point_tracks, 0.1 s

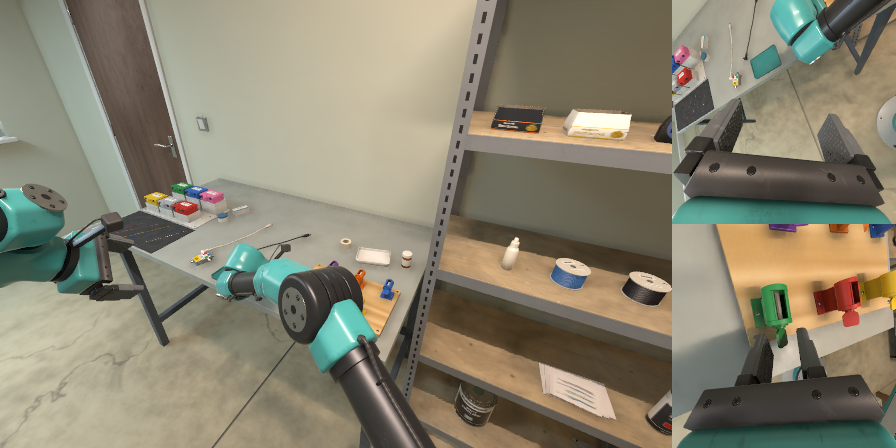R -137 208 895, 60 56 57, 75 -16 -64, 32. L -414 87 569, 31 26 91, 45 81 -38, 94. Camera 677, 0 -87 -49
0: (262.1, 271.9, 0.827)
1: (285.5, 290.1, 0.912)
2: (296.5, 289.9, 0.879)
10: (51.7, 258.3, 0.459)
11: (130.4, 293.2, 0.547)
12: (120.7, 243.0, 0.591)

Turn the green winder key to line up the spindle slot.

0: (259.4, 272.7, 0.838)
1: (287.4, 290.8, 0.910)
2: (295.2, 288.9, 0.882)
